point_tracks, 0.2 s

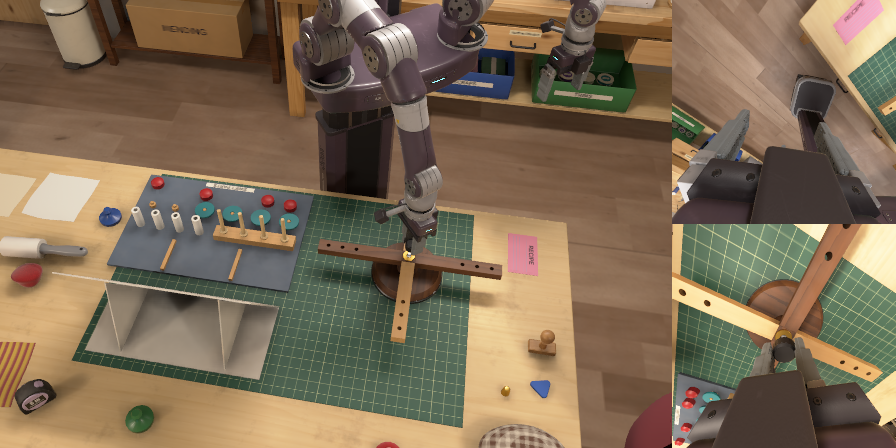R 182 46 1467, 0 62 79, 45 71 -55, 31. L 558 -337 1539, 1 62 78, -91 33 -25, 94. Base. Camera 1311, -1 -62 -78
0: (417.0, 210.4, 1.373)
1: (406.1, 234.6, 1.481)
2: (417.2, 250.2, 1.453)
10: (573.2, 47.2, 1.445)
11: (540.0, 94.1, 1.525)
12: (577.4, 81.6, 1.554)
base: (0.000, 0.000, 0.000)

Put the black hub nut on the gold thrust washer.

0: (415.3, 214.7, 1.385)
1: (408.0, 243.2, 1.485)
2: (412.3, 249.2, 1.474)
10: (573.1, 47.2, 1.445)
11: (540.0, 94.2, 1.525)
12: (577.4, 81.7, 1.554)
